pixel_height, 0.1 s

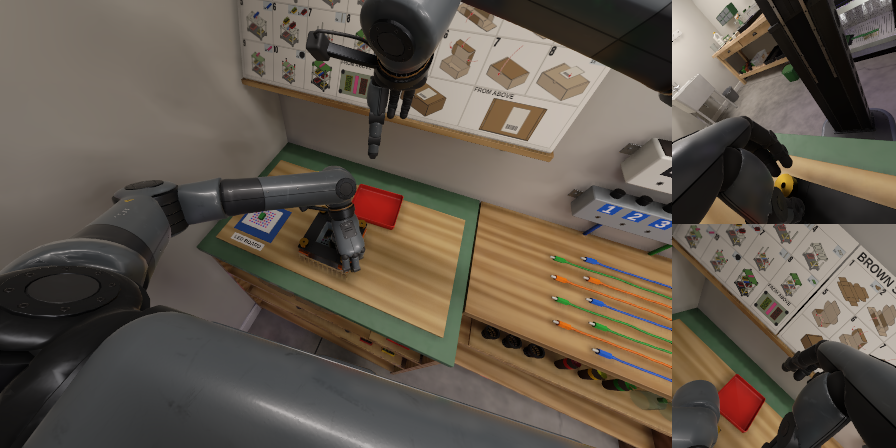R 77 260 378, 0 100 0, 27 0 96, 96, tips 17 -13 122, 29 106 123, 6 107 125, -18 107 121. L 22 611 298, 0 100 0, -39 0 92, 35, tips 17 -21 124, 26 -72 124, 6 -72 124, -13 -40 66. Base. Head 16 56. Camera 714, 0 83 56, 100 0 0

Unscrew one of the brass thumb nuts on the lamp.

R380128454 L343257103500500500498t500497500i500501500m500502500r500500500 B500500500
